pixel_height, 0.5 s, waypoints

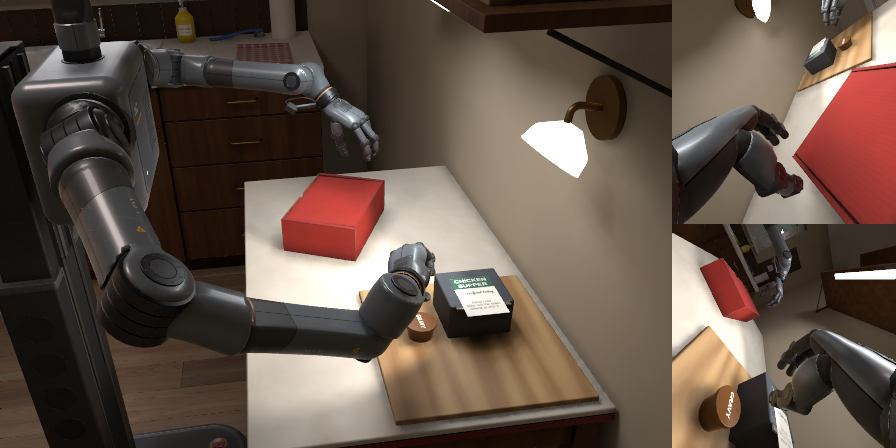R 134 637 915, 48 73 49, -9 -52 85, 33, tips 17 22 124, 26 72 125, 6 72 125, -13 40 67. L 34 610 1444, 25 97 0, -77 20 61, 60, tips 17 -9 124, 27 -86 125, 6 -86 124, -13 -40 67. Base. Camera 770, -1 49 87, 100 3 0

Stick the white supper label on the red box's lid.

R466303132506499494501t500500500i500500501m500500500r500501500 L354144169495491493486t500493500i500506500m500507500r500500499 B500500500
